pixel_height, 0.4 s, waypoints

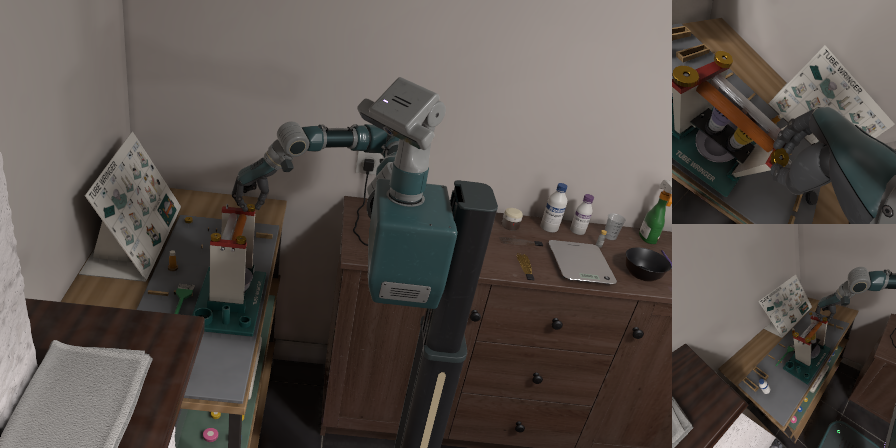R -134 935 1581, 2 100 1, -99 2 -11, 18, tips 14 30 124, 24 62 125, 6 65 125, -10 42 56, -22 42 51. Base. Camera 1194, 5 52 85, 99 -10 0

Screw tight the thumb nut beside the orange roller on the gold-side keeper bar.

R250205259501592500485t502511497i499494499m500494498r500500500l501499500 B500500500
